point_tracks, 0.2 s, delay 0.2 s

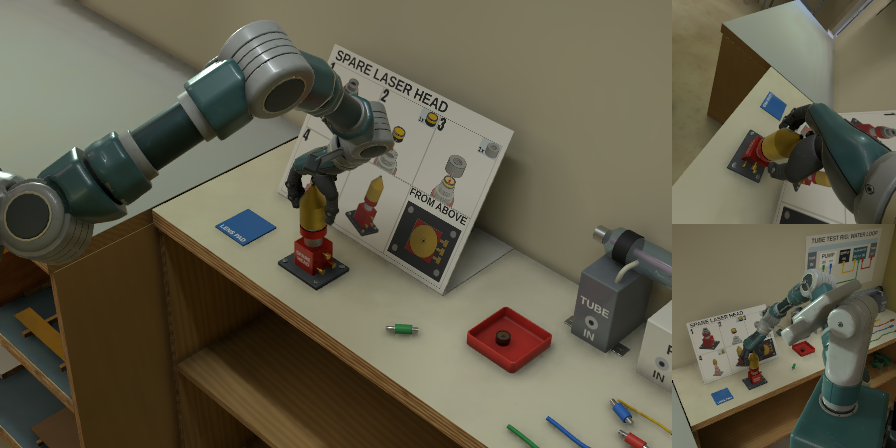R -36 -27 1878, 0 80 60, -70 -43 57, 56, tips 15 12 124, 24 82 125, 6 82 125, -10 40 66, -22 39 59. Base. Camera 1222, 1 -80 -59
0: (313.0, 147.0, 1.805)
1: (329.3, 216.8, 1.856)
2: (298.3, 197.5, 1.899)
3: (0.015, 0.012, 0.124)
4: (0.024, 0.082, 0.125)
5: (0.006, 0.082, 0.125)
6: (-0.010, 0.040, 0.066)
7: (-0.022, 0.039, 0.059)
base: (0.000, 0.000, 0.000)

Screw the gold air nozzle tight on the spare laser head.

0: (312.8, 146.4, 1.807)
1: (335.3, 206.6, 1.880)
2: (290.4, 206.3, 1.879)
3: (0.015, 0.011, 0.124)
